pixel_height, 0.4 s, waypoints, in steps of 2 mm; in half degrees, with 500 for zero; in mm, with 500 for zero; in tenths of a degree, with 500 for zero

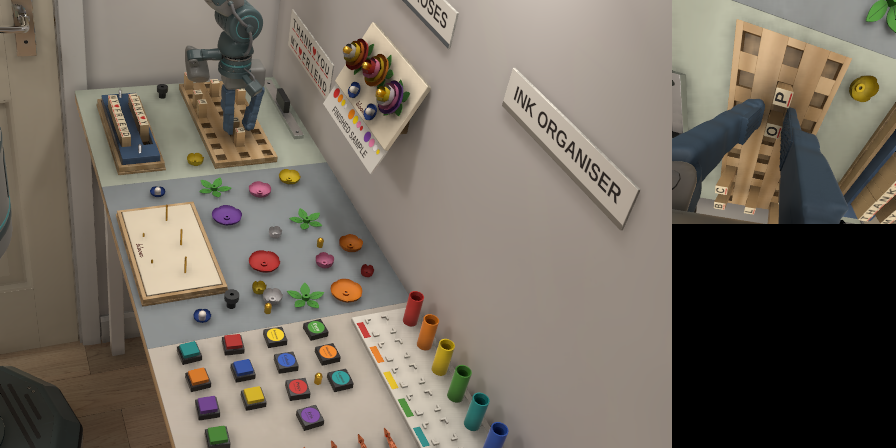R -92 993 1554, 0 100 0, -94 0 -35, 26. Base. Camera 1886, 8 62 78, 99 -13 0

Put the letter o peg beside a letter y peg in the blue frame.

R230125446500500500474 B500500500
